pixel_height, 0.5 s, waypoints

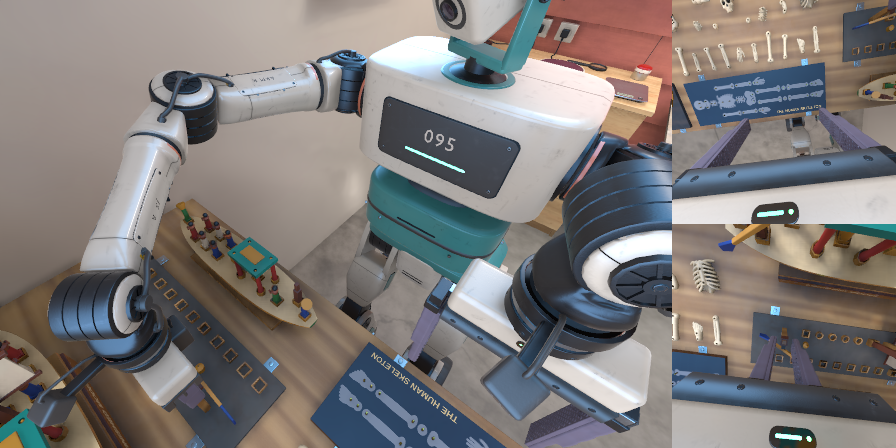R -215 534 153, 0 100 0, -77 0 64, 28. L 163 378 112, 0 100 0, -78 0 63, 128. Base. Camera 644, 2 72 69, 100 -3 0

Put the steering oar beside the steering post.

R189389100500501500500 L472387266 B500500500
